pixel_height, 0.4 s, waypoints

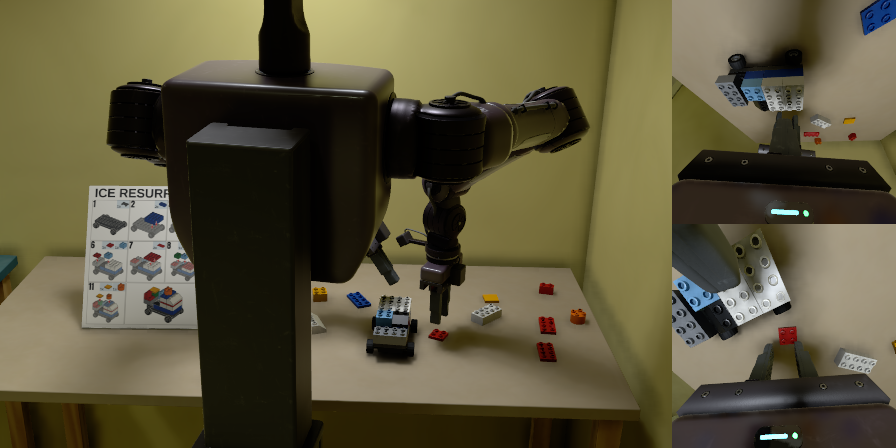R 211 795 1542, 0 100 1, 48 -1 88, 29. L 114 725 1563, 54 82 -18, 32 -1 95, 0. Base. Camera 852, 0 36 93, 100 0 0

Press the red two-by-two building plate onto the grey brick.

R437312054499500500500 L390276124499500500500 B504502499
